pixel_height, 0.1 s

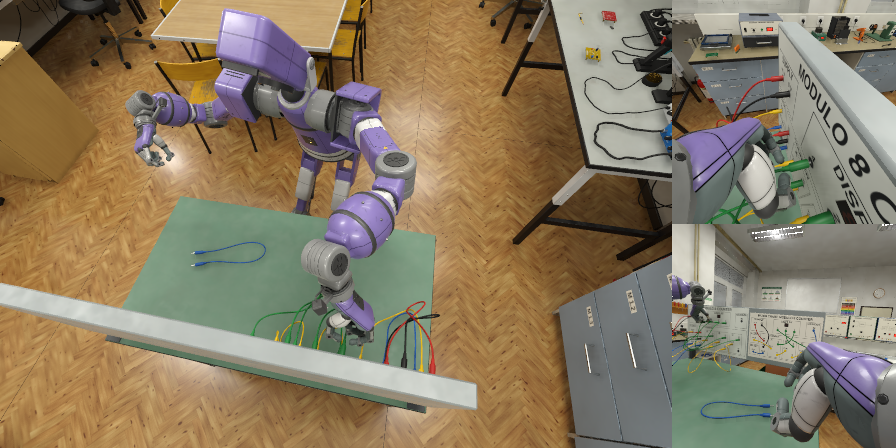R -587 787 682, 48 75 -45, -17 -42 -89, 9, tips 18 30 106, 18 65 108, 6 43 74, -10 40 66. L -14 721 113, -36 82 -44, -93 -34 14, 7, tips 17 -31 106, 18 -63 108, 6 -43 74, -10 -40 66. Base. Camera 1018, -4 87 49, 100 4 0

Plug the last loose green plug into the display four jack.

R167164231500500500499t500500500i500500500m500500500r500500500 L342342297500500500493t501495500i501505500m500500500r500500500 B500500500
